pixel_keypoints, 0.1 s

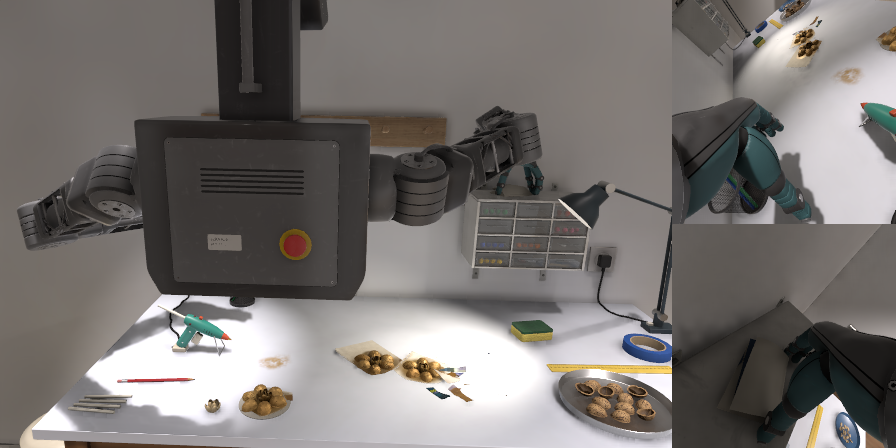R 530 -99 1419, -1 96 27, 98 -4 20, 96, tips 15 -10 124, 21 104 125, 4 100 125, -12 97 121. L -342 158 1365, -6 96 26, -100 -6 -2, 96, tips 15 11 123, 21 -104 125, 4 -105 125, -12 -105 122. Base. Camera 1395, 2 -97 -25

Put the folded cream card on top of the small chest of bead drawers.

R682389501662451502693449500t500502501i500498501m500500501r500500500 L379521500360580500398583500t500499500i500499500m500500500r500500500
